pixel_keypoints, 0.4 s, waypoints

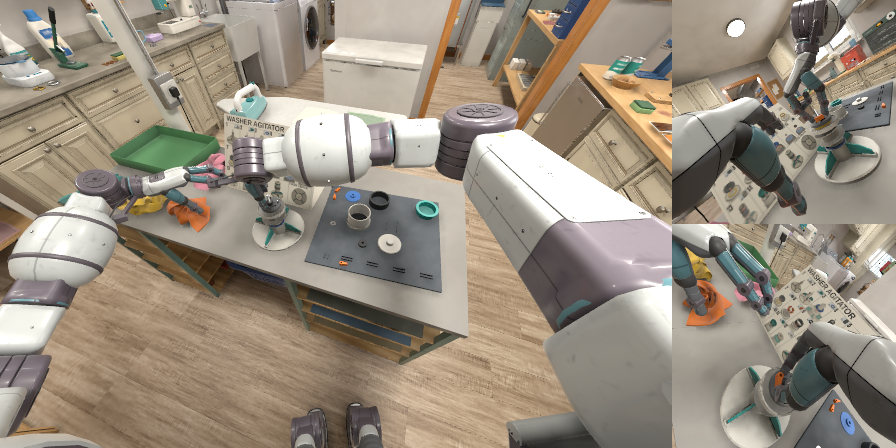R -238 -80 731, 1 62 78, -32 -74 59, 10, tips 22 35 153, 23 77 155, 9 55 83. L -413 -95 738, 52 27 81, -70 67 23, 119, tips 21 14 152, 30 -130 154, 6 -130 154. Base. Head -6 52. Camera 700, 0 -61 -79

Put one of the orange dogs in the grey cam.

R417421506427467511427461502t501504499i500496499m500500500 L334432500t500500500i500500500m500500500 B499500500
